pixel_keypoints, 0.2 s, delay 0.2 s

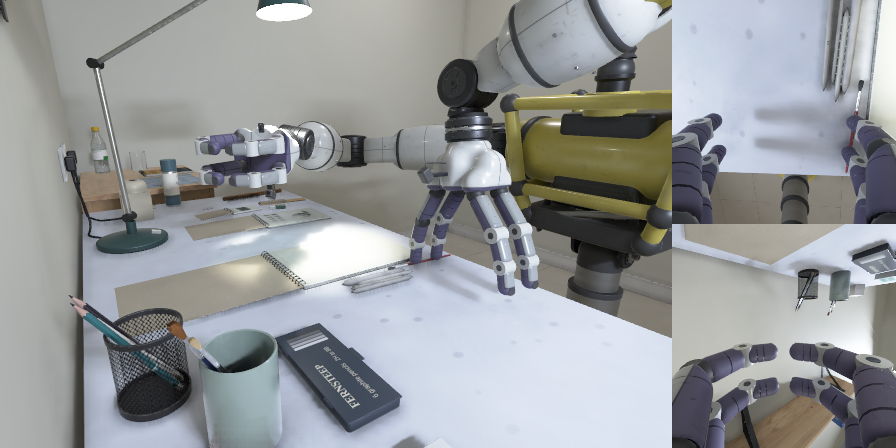R -215 -108 710, -31 32 -89, 95 8 -30, 16, tips 29 -21 210, 29 21 210, -29 21 211, -29 -21 210. L 256 79 752, 4 98 17, -46 -13 88, 202, tips 30 117 235, 29 -117 235, -29 -117 235, -29 117 234. Camera 1082, -1 -96 -28

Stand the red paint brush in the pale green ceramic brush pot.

R417397500377411499392413501i500500500m500500500r500500500 L647470487614544496690586472t499498500r500498501
